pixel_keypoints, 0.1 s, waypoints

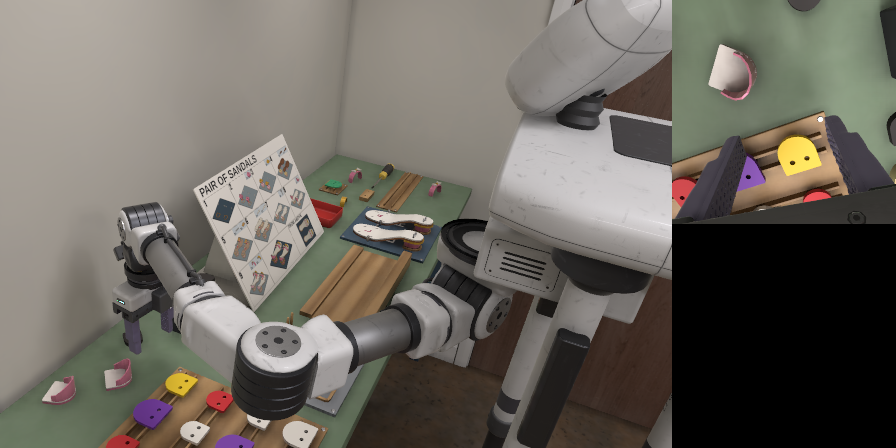R -328 197 968, -10 88 47, 50 -36 78, 62. Base. Camera 761, 11 -88 -47

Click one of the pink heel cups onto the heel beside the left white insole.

R293588487280693486314654489 B500499500
